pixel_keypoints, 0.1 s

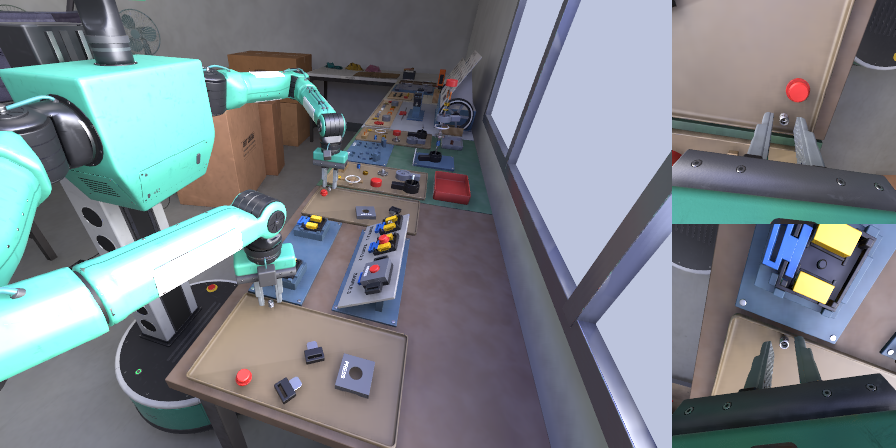R -139 154 630, -3 82 57, 96 -13 24, 25. L -22 -143 1065, -4 82 57, -96 -19 21, 25. Base. Camera 521, 3 -82 -57

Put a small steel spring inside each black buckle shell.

R428546507423613508444608505 L494394503487439503499442503 B500500500
